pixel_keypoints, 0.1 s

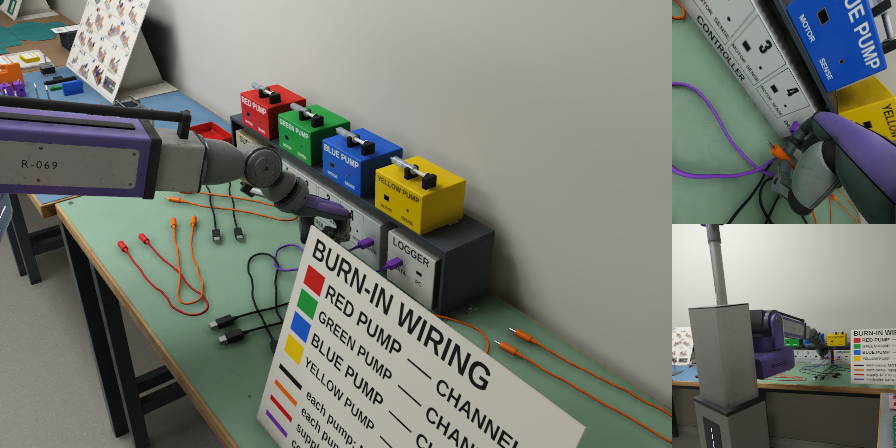R -9 57 1212, 20 94 27, 80 -31 52, 0, tips 17 39 103, 19 61 103, 7 32 70, -8 29 64, -17 31 57. Base. Camera 1530, -1 -86 -51

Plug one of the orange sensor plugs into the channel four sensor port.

R465438536473532535483528535t501507496i501493497m500500501r500500500l501500501 B500500500
